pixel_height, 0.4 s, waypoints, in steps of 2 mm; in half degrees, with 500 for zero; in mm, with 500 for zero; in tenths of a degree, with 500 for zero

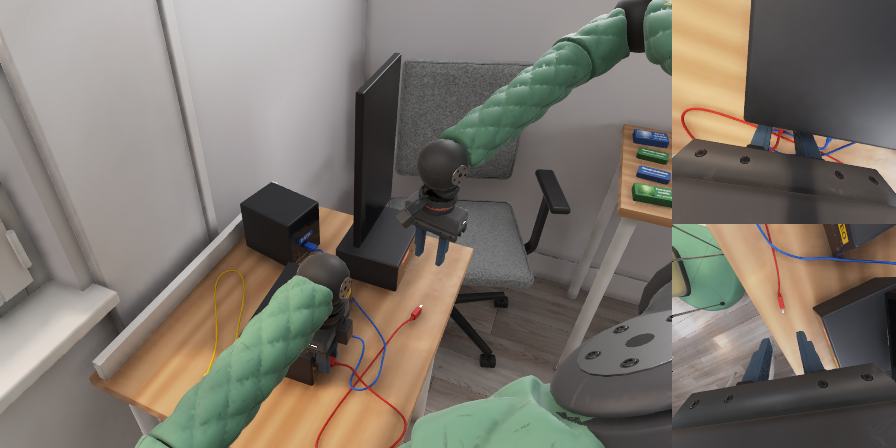R 181 676 744, 0 100 0, -79 0 61, 35. L -22 791 579, 2 100 -1, 37 0 93, 27. Base. Camera 1596, -1 63 78, 100 1 0

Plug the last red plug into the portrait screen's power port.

R430256456 L328358404500500500500 B500500500
